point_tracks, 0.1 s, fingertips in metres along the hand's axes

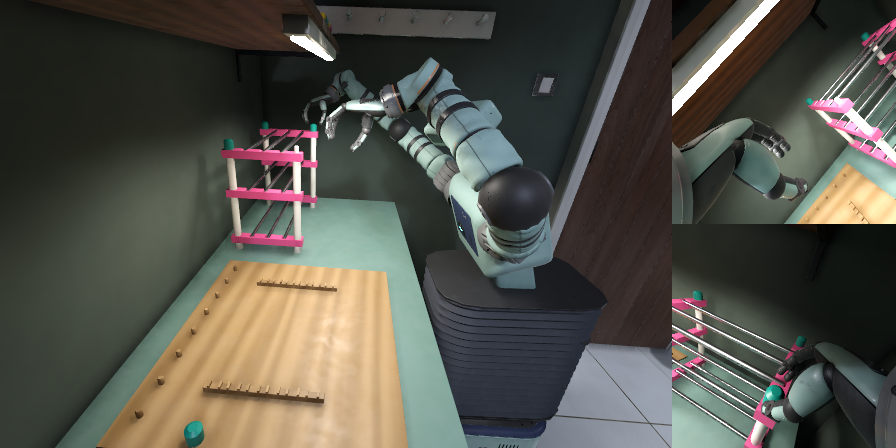R -85 -394 1201, -14 99 -6, -99 -14 -1, 38, tips 12 14 104, 18 65 105, 4 65 105. L 15 -184 689, -45 77 46, 87 50 1, 40, tips 13 -11 105, 17 -64 105, 4 -65 106. Base. Camera 512, 4 -90 -42
0: (317.4, 89.7, 1.208)
1: (320.3, 121.0, 1.201)
2: (305.3, 118.8, 1.200)
3 thumb: (0.012, 0.014, 0.104)
4 index: (0.018, 0.065, 0.105)
5 middle: (0.004, 0.065, 0.105)
10: (369.0, 86.3, 0.634)
11: (353.6, 146.1, 0.690)
12: (329.8, 132.2, 0.689)
13 thumb: (0.013, -0.011, 0.105)
14 index: (0.017, -0.064, 0.105)
15 middle: (0.004, -0.065, 0.106)
base: (0.000, 0.000, 0.000)

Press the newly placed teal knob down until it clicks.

0: (316.8, 93.5, 1.218)
1: (319.9, 124.1, 1.206)
2: (304.8, 122.0, 1.206)
10: (368.5, 86.7, 0.634)
11: (353.4, 146.5, 0.690)
12: (329.5, 132.6, 0.690)
13 thumb: (0.013, -0.011, 0.104)
14 index: (0.018, -0.065, 0.106)
15 middle: (0.004, -0.065, 0.105)
